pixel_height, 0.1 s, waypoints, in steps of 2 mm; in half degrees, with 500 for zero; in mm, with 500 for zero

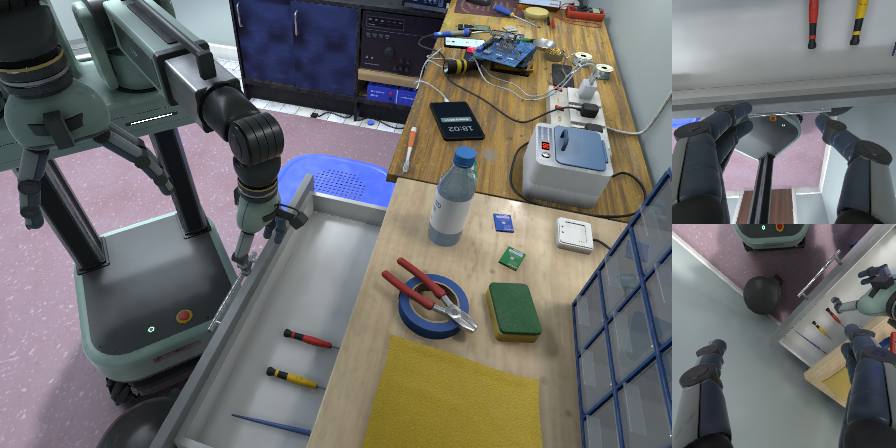R -281 352 383, 0 100 0, 89 0 46, 126, tips 0 -75 146, 12 74 147, -12 74 147. L -132 586 499, -10 99 3, -42 -2 -91, 70, tips 0 44 146, 12 -43 147, -12 -43 146. Camera 1402, 0 72 69, 100 0 0

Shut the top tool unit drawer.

R101197525 L218250396504488507501t500500500i500499500m500500500
